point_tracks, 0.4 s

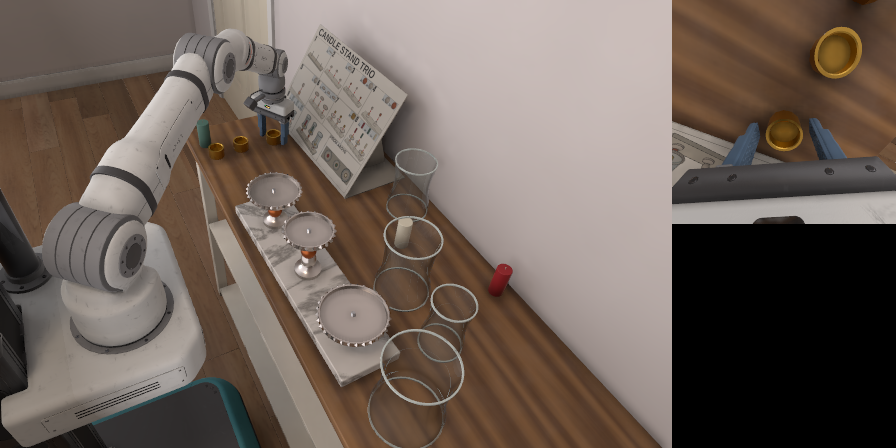R -178 -252 1444, -6 71 70, -86 -39 32, 62. Base. Camera 865, 6 -71 -70
0: (271.5, 97.4, 1.360)
1: (284.5, 139.5, 1.431)
2: (260.8, 129.9, 1.457)
base: (0.000, 0.000, 0.000)

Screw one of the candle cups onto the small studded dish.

0: (271.2, 97.4, 1.360)
1: (280.7, 137.9, 1.435)
2: (264.5, 131.4, 1.453)
